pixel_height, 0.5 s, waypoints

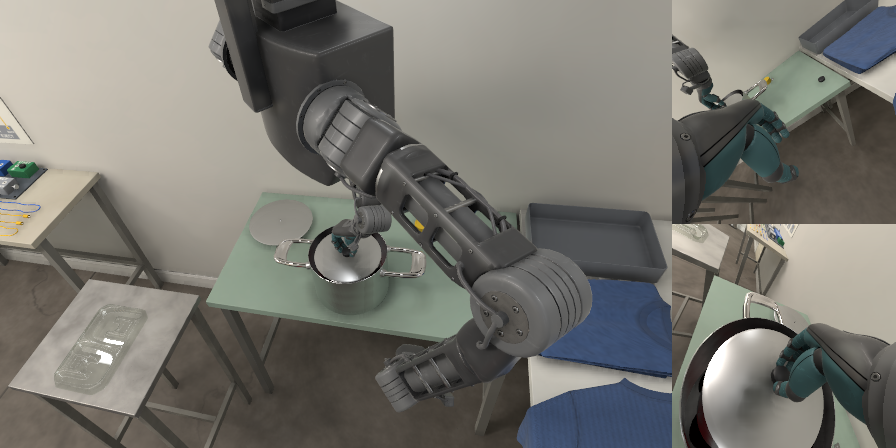R -77 999 870, 1 100 4, -73 -2 69, 23, tips 14 28 124, 24 66 125, 6 66 125, -10 43 56. L 73 954 437, 0 100 -2, -23 -2 -97, 47, tips 15 -16 124, 24 -78 125, 7 -78 125, -10 -41 66. Base. Camera 1171, -8 71 70, 99 11 0

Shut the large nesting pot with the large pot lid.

R346253158500500500485t501507498i499496499m500496499r500500500 L415379217500500500499t500500500i500499500m500500500r500500499 B500500500
